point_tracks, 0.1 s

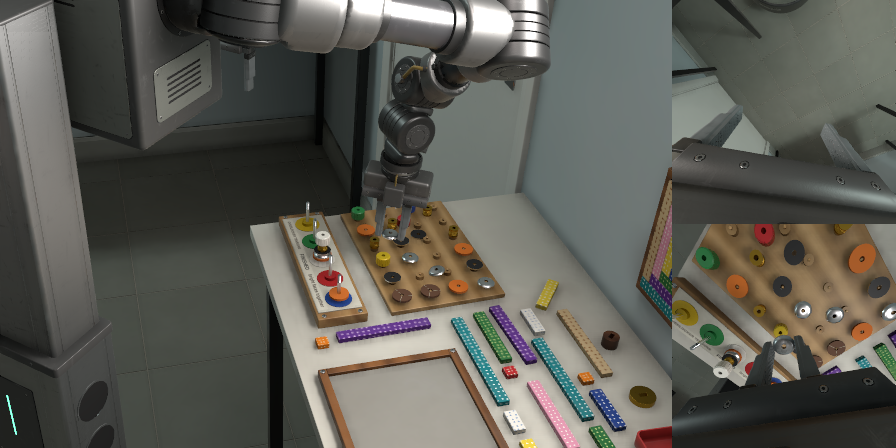R 96 10 1612, -9 81 58, 97 21 -15, 29. L -231 -302 1904, -4 82 57, -88 -30 37, 110. Camera 1010, 3 -82 -57
0: (398.6, 170.9, 1.543)
1: (376.3, 226.0, 1.616)
2: (403.6, 231.9, 1.609)
10: (221.1, 21.3, 1.836)
11: (197.1, 69.1, 1.928)
12: (249.7, 84.0, 1.880)

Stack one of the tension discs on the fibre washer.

0: (379.4, 182.4, 1.501)
1: (363.7, 240.0, 1.571)
2: (375.2, 242.8, 1.568)
10: (221.0, 21.3, 1.836)
11: (197.1, 69.1, 1.928)
12: (249.7, 83.9, 1.880)
